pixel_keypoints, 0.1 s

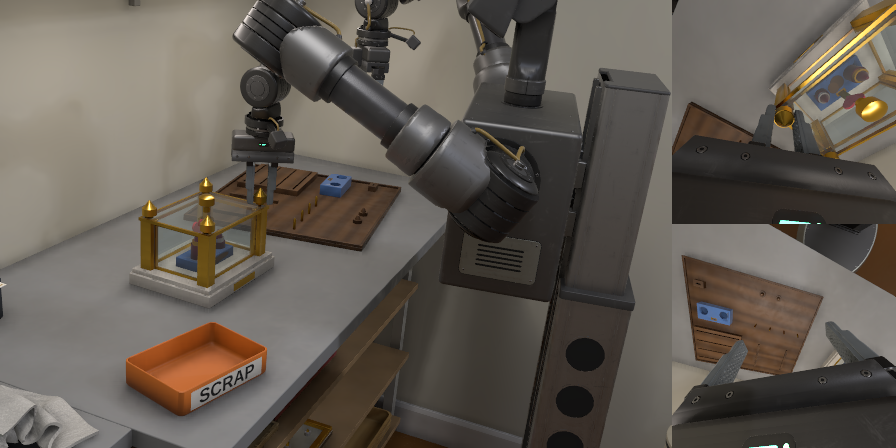R 64 -254 1670, -8 93 34, 23 35 -91, 110. L -140 -50 1470, -8 93 36, -99 -3 -17, 25. Base. Camera 1423, 8 -93 -35

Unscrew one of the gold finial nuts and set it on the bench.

R535232500 L427364499415461495432457503 B500500500
